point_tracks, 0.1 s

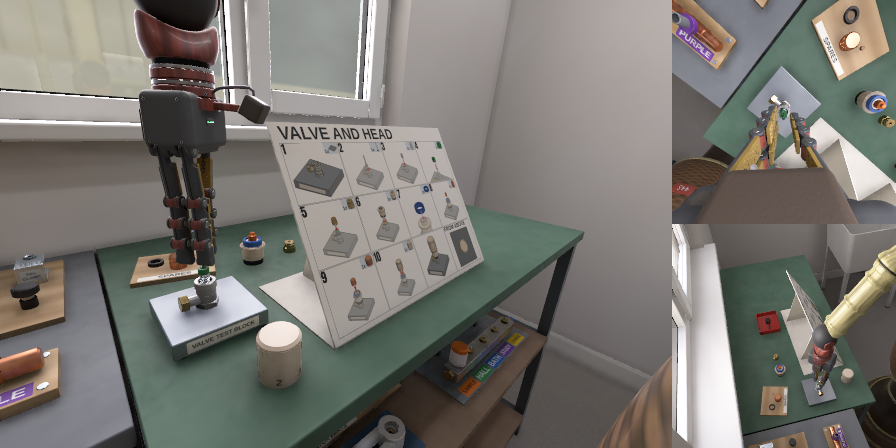R -173 26 393, -4 95 31, 9 -30 95, 20. Base. Camera 1046, 4 -95 -31
0: (190.1, 147.7, 0.356)
1: (192.1, 249.7, 0.374)
2: (207.9, 238.1, 0.412)
base: (0.000, 0.000, 0.000)

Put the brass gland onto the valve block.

0: (193.3, 121.9, 0.360)
1: (190.4, 227.0, 0.368)
2: (214.2, 212.6, 0.427)
